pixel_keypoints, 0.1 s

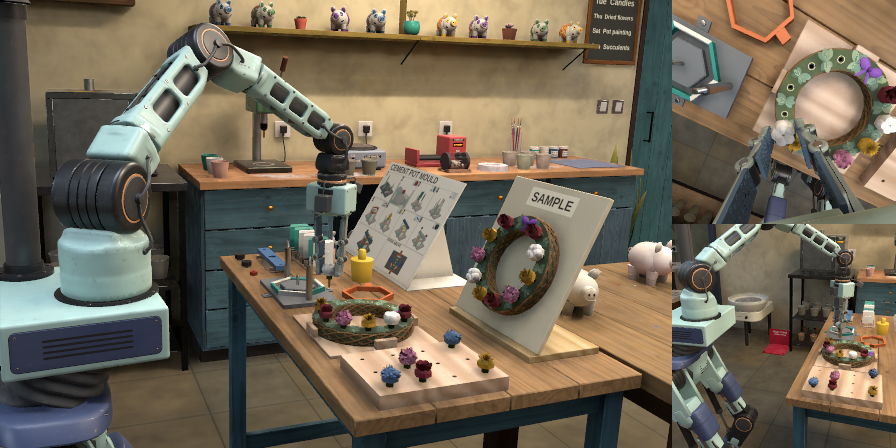R -14 91 1541, -3 97 22, 90 12 -42, 33. Base. Camera 551, 3 -98 -21

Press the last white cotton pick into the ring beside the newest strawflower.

R494495503484571502502575504
